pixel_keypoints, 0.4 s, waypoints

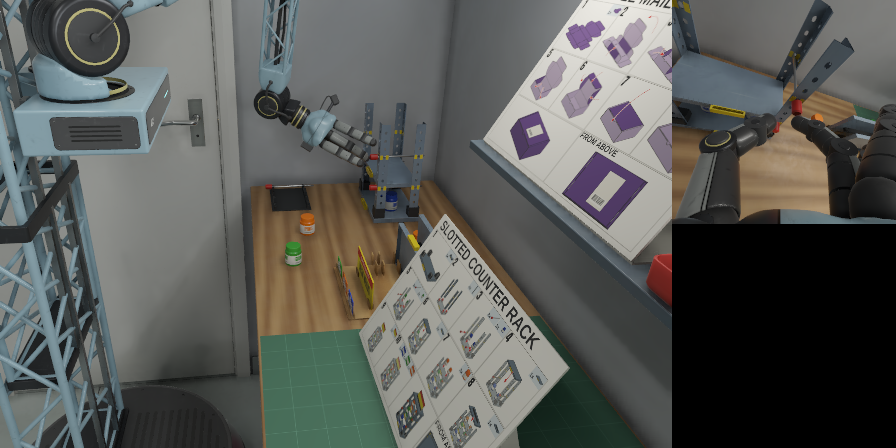R 66 -186 1508, 84 51 17, 14 10 -99, 19, tips 0 -23 176, 30 122 159, 0 20 178, -30 122 160. Base. Camera 1509, 3 -89 -45

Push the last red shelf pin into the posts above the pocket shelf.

R488361502524397504526396499t500500500i500502498m500500500r500503497 B500500500
